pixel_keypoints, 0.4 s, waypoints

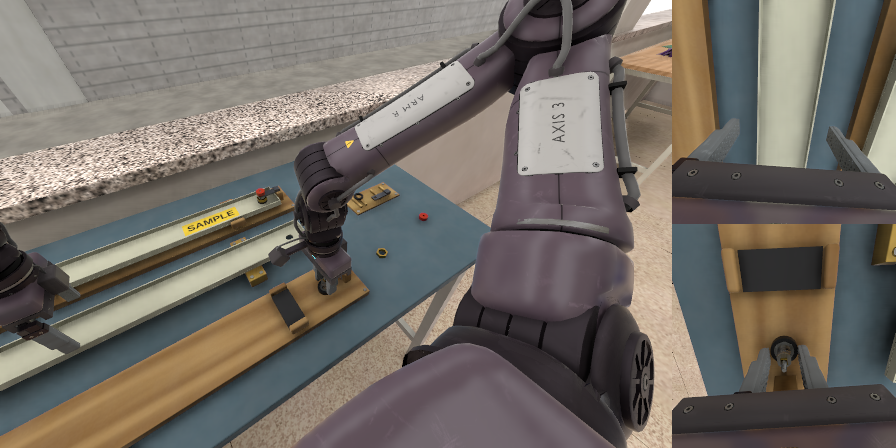R -22 124 581, 0 71 70, -60 -56 57, 33. L -477 169 481, 0 71 71, -56 -59 59, 105. Base. Camera 524, 0 -71 -70

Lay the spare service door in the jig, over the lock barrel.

R481496441497581428471537471 L178583499235601500234684499 B499500500
